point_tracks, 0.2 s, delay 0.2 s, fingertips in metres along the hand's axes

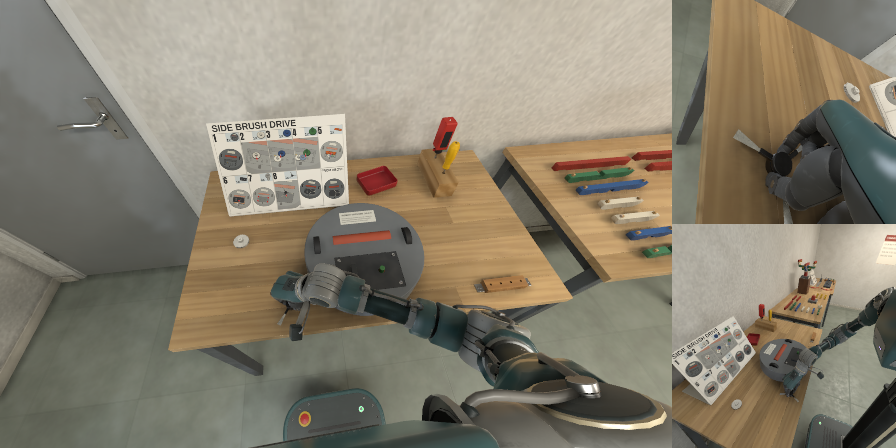R -125 218 704, -1 58 81, -92 -32 22, 10, tips 16 29 124, 15 63 125, 7 45 63, -10 43 56, -22 42 51. Base. Camera 1492, 0 -59 -81
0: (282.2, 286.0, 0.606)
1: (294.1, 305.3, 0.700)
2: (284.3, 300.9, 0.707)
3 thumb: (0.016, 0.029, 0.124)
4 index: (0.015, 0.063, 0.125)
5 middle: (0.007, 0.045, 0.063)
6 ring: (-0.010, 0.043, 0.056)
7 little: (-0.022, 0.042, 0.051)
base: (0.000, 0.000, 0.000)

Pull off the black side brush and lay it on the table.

0: (282.2, 286.0, 0.606)
1: (294.9, 305.6, 0.700)
2: (283.6, 300.6, 0.708)
3 thumb: (0.015, 0.026, 0.124)
4 index: (0.015, 0.066, 0.125)
6 ring: (-0.011, 0.042, 0.056)
